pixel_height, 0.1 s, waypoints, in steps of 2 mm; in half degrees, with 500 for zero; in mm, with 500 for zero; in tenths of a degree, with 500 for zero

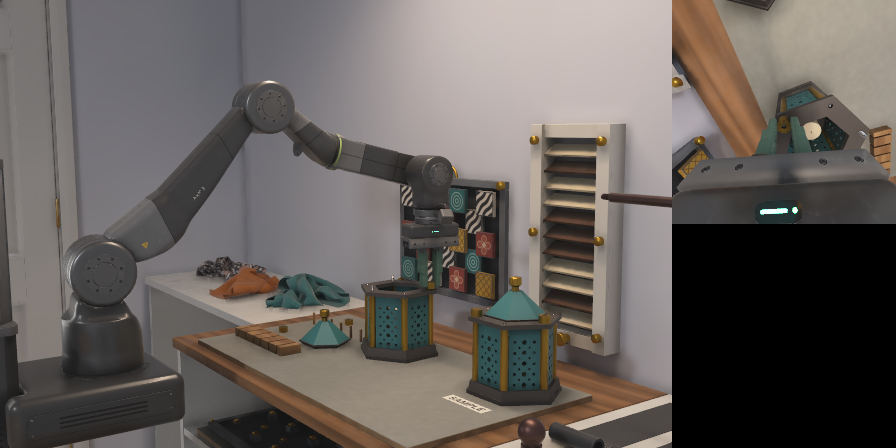R 191 333 1703, 0 100 0, -94 0 -34, 19. Base. Camera 1325, 0 12 99, 100 1 0

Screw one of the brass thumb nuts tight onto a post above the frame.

R429279496500556500481 B500500500
